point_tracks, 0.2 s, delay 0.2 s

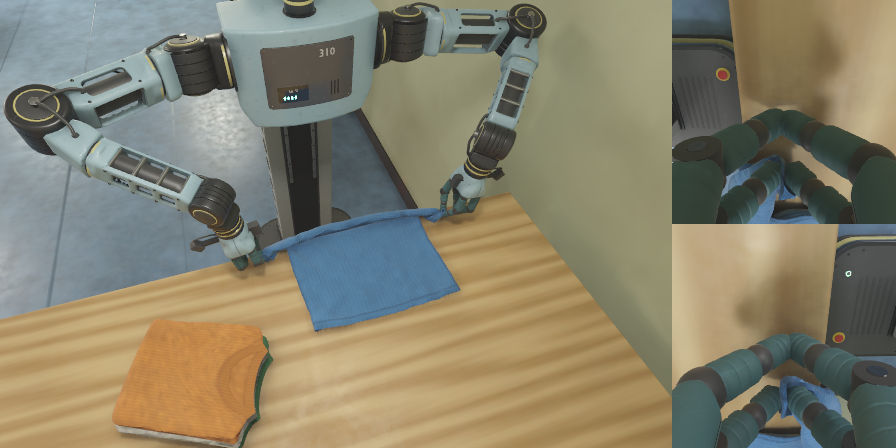R -193 81 859, 14 55 83, -30 -77 56, 0, tips 19 -1 131, 19 8 133, -19 8 133, -19 -8 133. L 297 -38 956, -17 62 77, 30 77 -56, 0, tips 19 4 131, 19 -5 133, -19 -7 133, -19 7 133. Base. Camera 1567, 1 -60 -80
0: (232.0, 230.7, 0.760)
1: (251.7, 261.9, 0.854)
2: (250.2, 254.7, 0.865)
3: (0.019, -0.001, 0.131)
4: (0.019, 0.008, 0.133)
5: (-0.019, 0.008, 0.133)
6: (-0.019, -0.008, 0.133)
10: (471.7, 174.2, 0.864)
11: (452.7, 211.0, 0.950)
12: (449.0, 205.1, 0.962)
13: (0.019, 0.004, 0.131)
14: (0.019, -0.005, 0.133)
15: (-0.019, -0.007, 0.133)
16: (-0.019, 0.007, 0.133)
base: (0.000, 0.000, 0.000)

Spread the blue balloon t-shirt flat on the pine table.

0: (233.8, 232.6, 0.760)
1: (252.4, 264.5, 0.853)
2: (250.9, 257.4, 0.864)
3: (0.019, 0.026, 0.111)
4: (0.019, -0.034, 0.099)
5: (-0.019, -0.035, 0.098)
6: (-0.019, 0.035, 0.098)
10: (471.5, 176.1, 0.864)
11: (453.3, 213.0, 0.950)
12: (449.6, 207.2, 0.961)
13: (0.019, -0.023, 0.112)
14: (0.019, 0.038, 0.097)
15: (-0.019, 0.037, 0.097)
16: (-0.019, -0.037, 0.097)
